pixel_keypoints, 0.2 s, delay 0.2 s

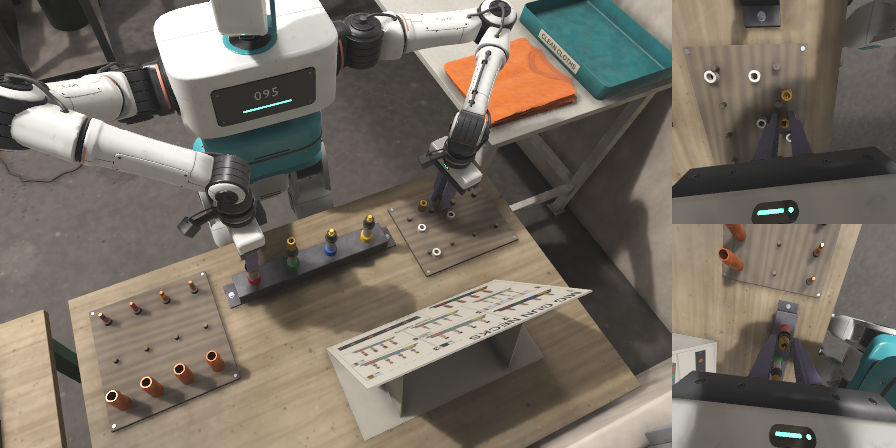R -173 67 955, -3 52 85, -45 -77 45, 30. L 257 -58 1182, -3 52 85, -51 -74 43, 18. Base. Camera 991, 3 -52 -85

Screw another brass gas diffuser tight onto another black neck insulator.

R378496459393558464385532462 L616396444601441446605450452 B500500500
